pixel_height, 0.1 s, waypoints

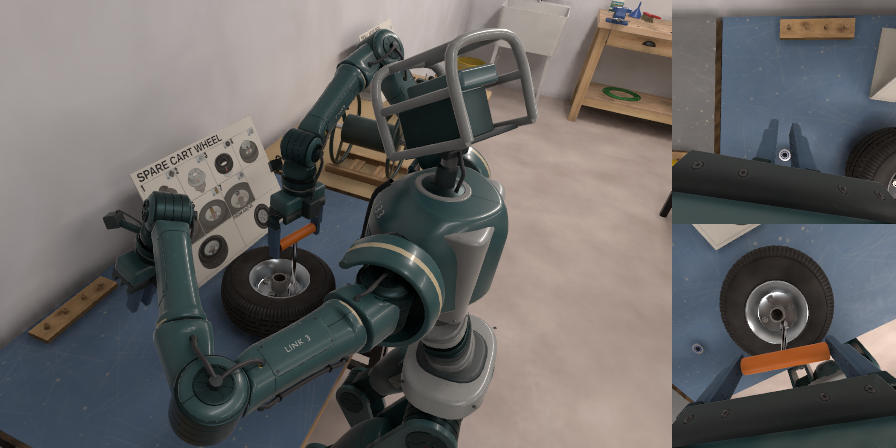R -21 635 865, 0 100 0, 64 0 77, 110. L -279 652 673, -33 94 5, 54 14 83, 17. Base. Camera 844, 6 56 83, 100 -10 0

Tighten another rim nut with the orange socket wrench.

R295239209500412500501 L139300192500501499500 B500499500
